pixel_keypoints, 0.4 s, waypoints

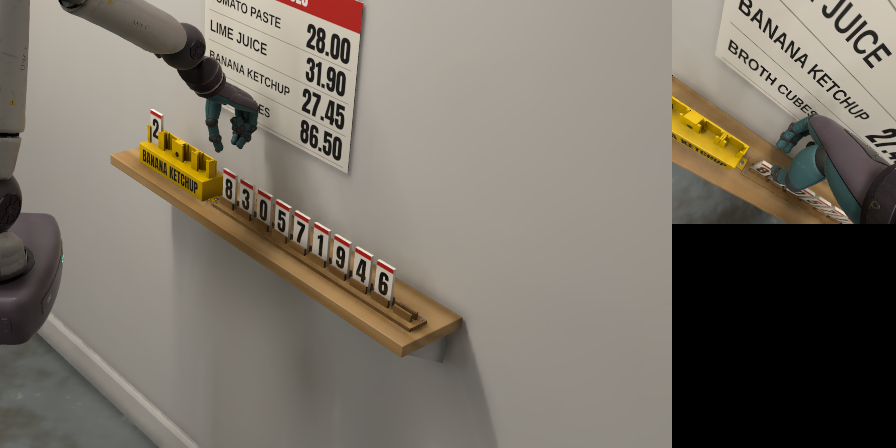R -196 -149 1860, -7 88 47, 72 -29 63, 27, tips 15 26 124, 23 68 126, 7 68 126, -10 40 66, -22 39 59. Camera 1737, 8 -88 -47

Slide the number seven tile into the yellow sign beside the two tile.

R463345436447447437470436439i500500500m500500500r500500499l500500499
